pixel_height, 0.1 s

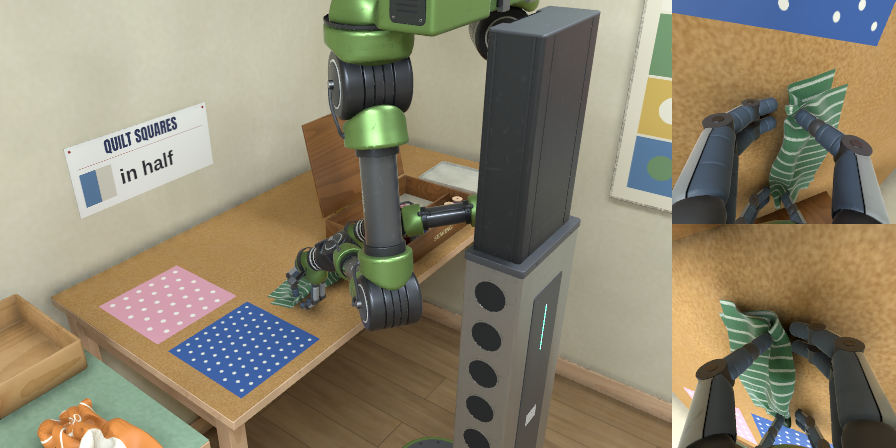R -5 945 1490, -26 94 22, 72 34 -61, 20, tips 0 -22 145, 12 15 146, -12 15 146. L -118 945 1362, -26 94 22, -71 -34 61, 20, tips 0 22 144, 12 -15 146, -12 -15 146. Base. Camera 965, -2 48 88, 100 4 0

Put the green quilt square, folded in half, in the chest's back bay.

R345268020500500500515t500496501i500512500m500512500 L301297020500500500515t500505501i500489500m500489501 B500500500
